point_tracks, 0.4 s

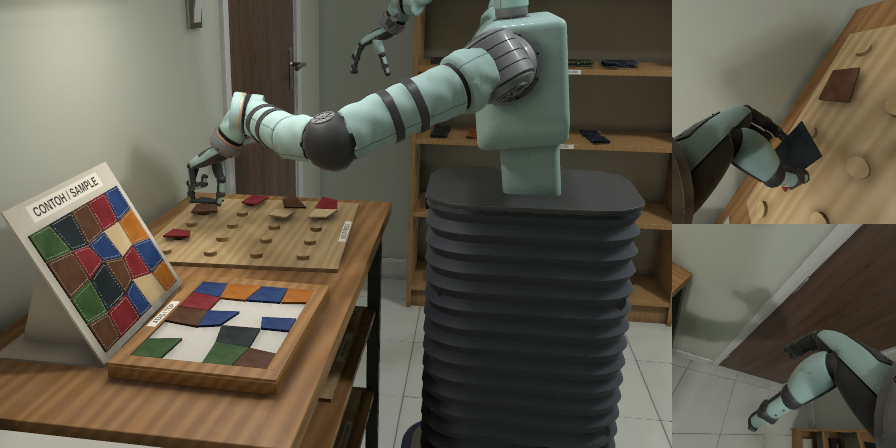R 86 -383 1905, 0 95 30, -81 -18 55, 81, tips 13 -10 103, 18 89 104, 3 90 105. L -261 -50 1514, -4 97 23, 94 12 -32, 29, tips 13 -10 105, 13 -66 106, 5 -37 54. Base. Camera 486, 0 -95 -30
0: (370.3, 20.4, 1.869)
1: (386.6, 71.3, 1.877)
2: (352.9, 68.6, 1.932)
3: (0.013, -0.010, 0.103)
4: (0.018, 0.089, 0.104)
5: (0.003, 0.090, 0.105)
10: (203.9, 137.7, 1.486)
11: (214.8, 199.2, 1.506)
12: (193.0, 196.6, 1.522)
13: (0.013, -0.010, 0.105)
14: (0.013, -0.066, 0.106)
15: (0.005, -0.037, 0.054)
base: (0.000, 0.000, 0.000)

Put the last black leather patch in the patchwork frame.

0: (370.2, 20.3, 1.868)
1: (386.5, 71.2, 1.876)
2: (352.8, 68.6, 1.932)
10: (198.2, 148.0, 1.378)
11: (205.2, 214.1, 1.395)
12: (188.6, 212.2, 1.406)
13: (0.013, -0.017, 0.104)
14: (0.014, -0.060, 0.104)
15: (0.005, -0.037, 0.055)
